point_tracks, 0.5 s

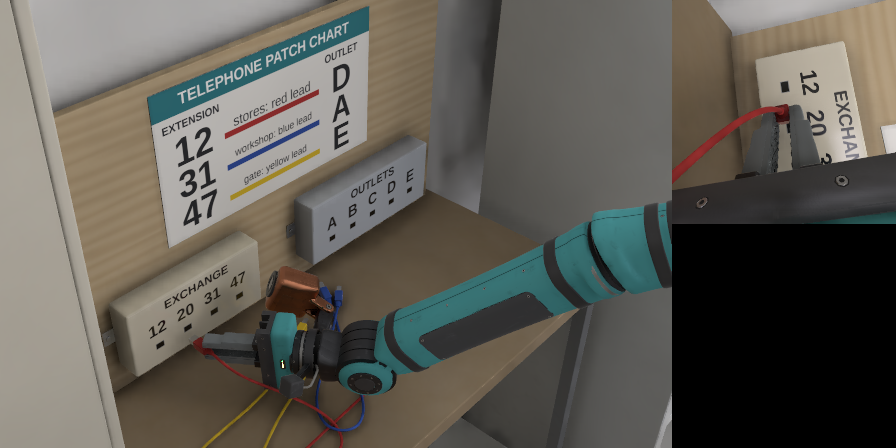R -175 175 1249, -99 -5 16, -6 -80 -59, 12. Camera 955, 0 -81 -58
0: (294.7, 351.6, 1.230)
1: (213.7, 353.8, 1.258)
2: (210.6, 337.7, 1.239)

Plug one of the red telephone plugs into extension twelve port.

0: (280.6, 357.1, 1.233)
1: (198.8, 352.9, 1.254)
2: (197.4, 342.7, 1.243)
